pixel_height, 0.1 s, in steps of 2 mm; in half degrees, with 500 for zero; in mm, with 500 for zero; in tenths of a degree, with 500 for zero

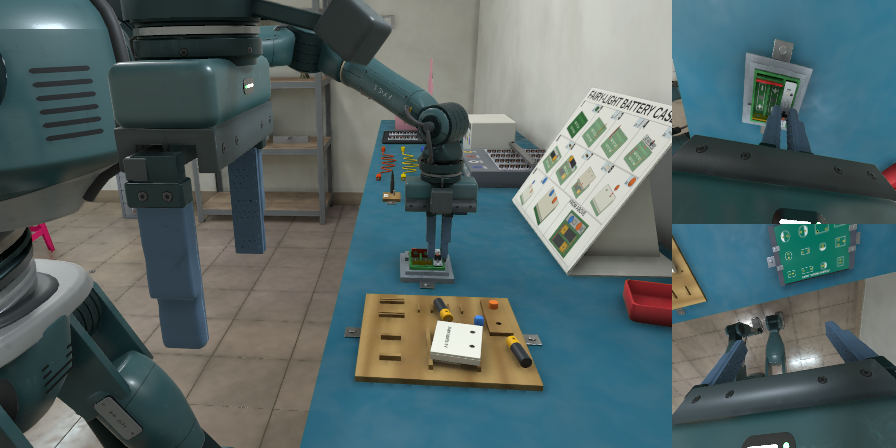R -70 127 283, 0 100 0, -11 0 -99, 110. L 162 330 806, 0 100 0, 99 0 -12, 10. Base. Camera 1172, -1 33 94, 100 2 0

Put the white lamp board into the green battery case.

L437249420500500500497 B500500500
